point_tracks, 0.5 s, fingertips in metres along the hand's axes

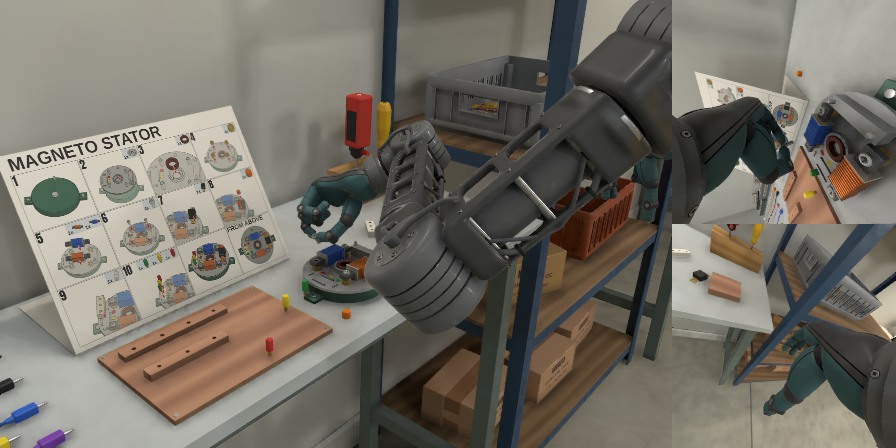R 502 -37 1114, -1 91 41, -27 -40 88, 86, tips 15 -4 125, 24 97 125, 6 98 125, -10 40 66. L -40 25 1039, -54 83 -17, 69 31 -66, 1, tips 17 -34 106, 19 -56 108, 6 -44 71, -10 -40 63. Base. Camera 529, 1 -91 -41
0: (641.9, 133.6, 1.064)
1: (649.5, 213.3, 1.067)
2: (608.0, 190.5, 1.160)
3 thumb: (0.015, -0.004, 0.125)
4 index: (0.024, 0.097, 0.125)
5 middle: (0.006, 0.098, 0.125)
6 ring: (-0.010, 0.040, 0.066)
10: (349.8, 177.7, 1.059)
11: (314.3, 241.0, 1.032)
12: (305.6, 236.8, 1.045)
13 thumb: (0.017, -0.034, 0.106)
14 index: (0.019, -0.056, 0.108)
15 middle: (0.006, -0.044, 0.071)
16 ring: (-0.010, -0.040, 0.063)
base: (0.000, 0.000, 0.000)

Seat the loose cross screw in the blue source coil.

0: (641.9, 133.7, 1.064)
1: (649.4, 213.3, 1.067)
2: (607.9, 190.5, 1.160)
3 thumb: (0.015, -0.004, 0.124)
10: (348.7, 192.1, 1.067)
11: (313.5, 254.4, 1.033)
12: (304.7, 250.3, 1.046)
13 thumb: (0.017, -0.035, 0.106)
14 index: (0.018, -0.056, 0.107)
15 middle: (0.006, -0.044, 0.072)
